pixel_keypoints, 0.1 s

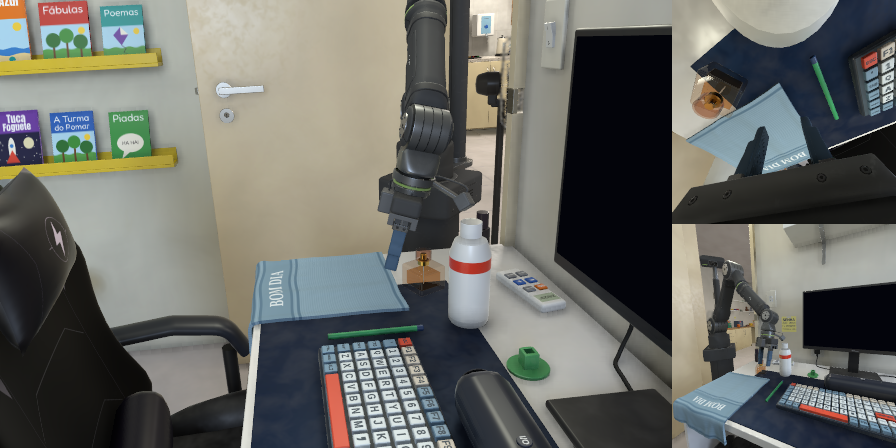R 99 56 908, -19 92 35, -19 31 -93, 47. Camera 464, -5 -94 -33

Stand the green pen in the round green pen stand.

R567482466542567465541591461
